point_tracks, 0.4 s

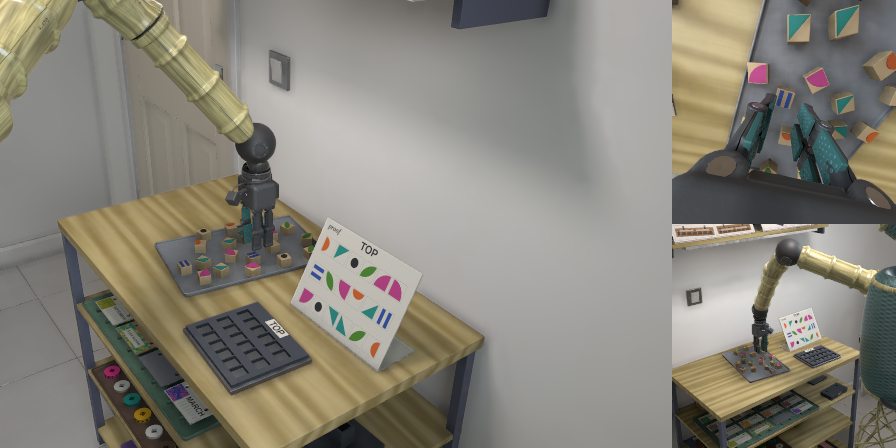R -180 30 1526, -4 88 48, -56 -42 71, 31. Base. Camera 825, 4 -88 -47
0: (255.7, 188.9, 1.468)
1: (262.1, 240.7, 1.508)
2: (251.5, 231.1, 1.544)
base: (0.000, 0.000, 0.000)

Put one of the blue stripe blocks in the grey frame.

0: (256.3, 192.3, 1.470)
1: (262.7, 243.9, 1.510)
2: (252.0, 234.3, 1.546)
